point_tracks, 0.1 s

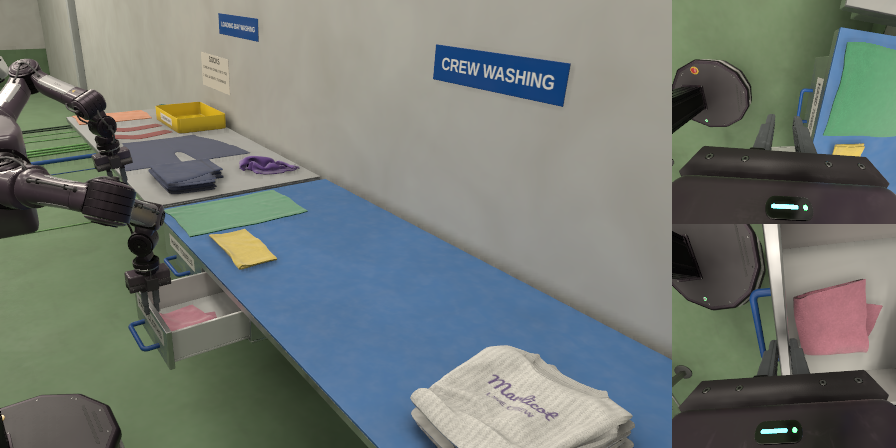R -514 235 1596, -2 92 39, 84 -20 51, 16. L -710 -124 1884, 9 88 46, 83 -32 45, 25. Base. Camera 1629, 2 -92 -39
0: (146.1, 269.1, 1.549)
1: (144.2, 309.1, 1.587)
2: (157.1, 305.6, 1.605)
10: (109.3, 151.1, 1.828)
11: (126.2, 183.4, 1.894)
12: (112.4, 187.5, 1.873)
base: (0.000, 0.000, 0.000)

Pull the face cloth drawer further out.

0: (143.3, 270.0, 1.545)
1: (142.2, 309.9, 1.584)
2: (153.7, 306.7, 1.600)
10: (109.1, 151.1, 1.828)
11: (126.1, 183.4, 1.894)
12: (112.3, 187.4, 1.873)
